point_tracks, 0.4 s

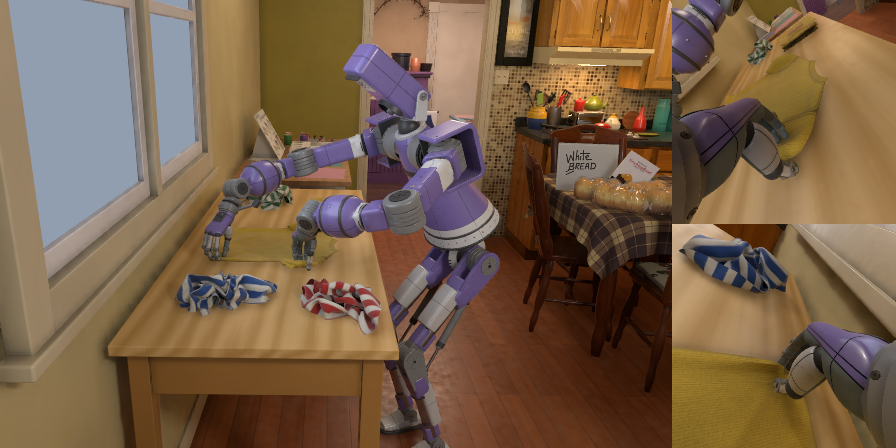R -366 99 1763, -4 96 26, -44 22 -87, 21, tips 15 31 123, 21 65 124, 4 68 125, -12 65 122. L -92 118 1723, -5 93 37, 27 37 -89, 41, tips 15 -18 124, 21 -73 125, 4 -74 125, -12 -71 122. Base. Camera 1450, 2 -95 -30
0: (219.4, 217.7, 1.732)
1: (223.8, 252.6, 1.781)
2: (215.8, 256.0, 1.745)
3: (0.015, 0.031, 0.123)
4: (0.021, 0.065, 0.124)
5: (0.004, 0.068, 0.125)
6: (-0.012, 0.065, 0.122)
10: (306.5, 225.1, 1.678)
11: (307.7, 265.2, 1.696)
12: (303.3, 256.8, 1.750)
13: (0.015, -0.018, 0.124)
14: (0.021, -0.073, 0.125)
15: (0.004, -0.074, 0.125)
16: (-0.012, -0.071, 0.122)
base: (0.000, 0.000, 0.000)

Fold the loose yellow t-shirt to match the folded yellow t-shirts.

0: (219.9, 218.8, 1.735)
1: (222.2, 254.4, 1.775)
2: (218.3, 256.1, 1.757)
3: (0.016, 0.044, 0.119)
4: (0.021, 0.057, 0.123)
5: (0.004, 0.062, 0.123)
6: (-0.012, 0.062, 0.122)
10: (306.2, 225.7, 1.683)
11: (306.3, 263.4, 1.715)
12: (304.0, 259.0, 1.742)
13: (0.016, -0.040, 0.120)
14: (0.020, -0.062, 0.123)
15: (0.004, -0.067, 0.123)
16: (-0.012, -0.066, 0.122)
